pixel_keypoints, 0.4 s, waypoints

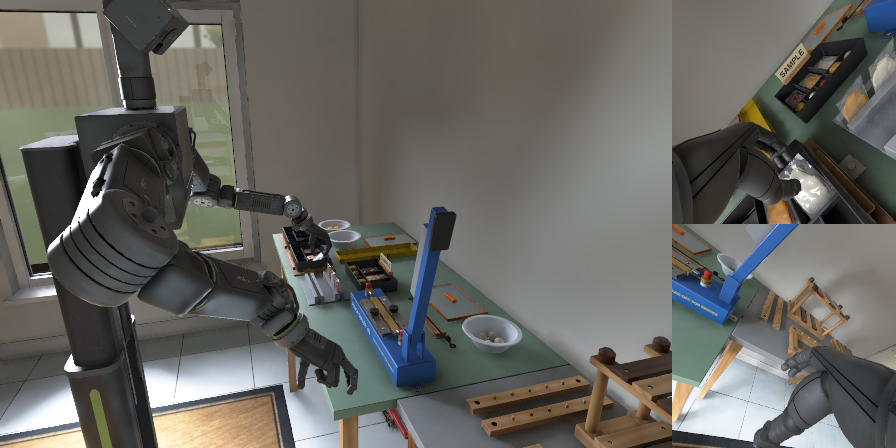R -19 285 756, 2 95 32, 100 2 -10, 74, tips 13 -4 105, 20 83 106, 6 83 105, -9 34 55, -18 33 50. L -59 105 1547, -2 93 37, -99 3 -15, 22, tips 13 -22 105, 20 -57 105, 6 -57 105, -9 -34 55, -18 -33 50. Base. Camera 652, -2 -95 -32

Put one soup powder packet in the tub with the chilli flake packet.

R487650500463736500513740500t500500500i500500500m500500500r500500499l500500500 L475483501471531497483528499i500500500m500500500r500500500l499500500 B500500500
